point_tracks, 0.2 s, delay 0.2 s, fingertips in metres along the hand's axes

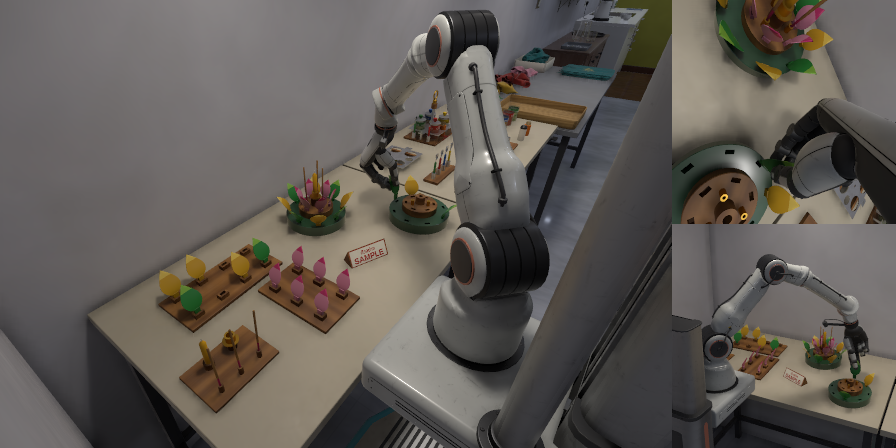R 185 -137 1238, 57 65 51, -75 15 65, 0, tips 21 56 176, 33 76 178, 9 74 178, -15 61 80, -31 59 73. Base. Camera 698, -1 -82 -57
0: (372.0, 154.6, 1.177)
1: (393.4, 180.8, 1.232)
2: (388.3, 182.1, 1.245)
3 thumb: (0.021, 0.056, 0.176)
4 index: (0.033, 0.076, 0.178)
5 middle: (0.009, 0.074, 0.178)
6 ring: (-0.015, 0.061, 0.080)
7 little: (-0.031, 0.059, 0.073)
base: (0.000, 0.000, 0.000)

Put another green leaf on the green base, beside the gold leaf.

0: (372.7, 156.2, 1.179)
1: (394.3, 182.2, 1.233)
2: (389.2, 183.7, 1.246)
3 thumb: (0.021, 0.066, 0.173)
4 index: (0.033, 0.072, 0.176)
5 middle: (0.008, 0.068, 0.175)
6 ring: (-0.014, 0.061, 0.080)
7 little: (-0.030, 0.059, 0.073)
